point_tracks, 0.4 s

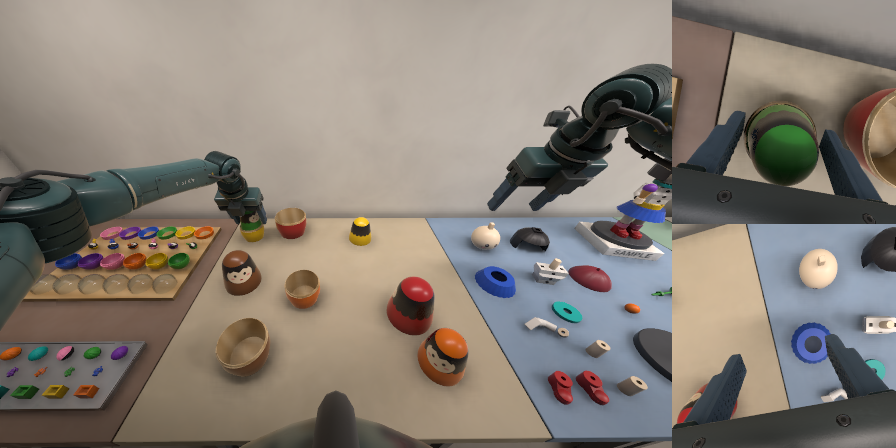R 362 -41 452, 1 56 83, 100 0 -1, 75. L -262 -13 689, 0 57 82, 100 0 0, 71. Base. Head 0 36. Camera 1257, 0 -81 -59
0: (564.9, 154.4, 0.352)
1: (490.8, 202.6, 0.452)
2: (538.5, 202.6, 0.451)
10: (235.6, 192.1, 0.590)
11: (264.6, 218.6, 0.689)
12: (235.1, 218.6, 0.689)
base: (0.000, 0.000, 0.000)
head: (0.000, 0.628)

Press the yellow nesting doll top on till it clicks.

0: (565.0, 154.4, 0.352)
1: (490.8, 202.6, 0.452)
2: (538.5, 202.6, 0.451)
10: (234.8, 188.4, 0.583)
11: (265.1, 215.7, 0.682)
12: (233.5, 215.6, 0.682)
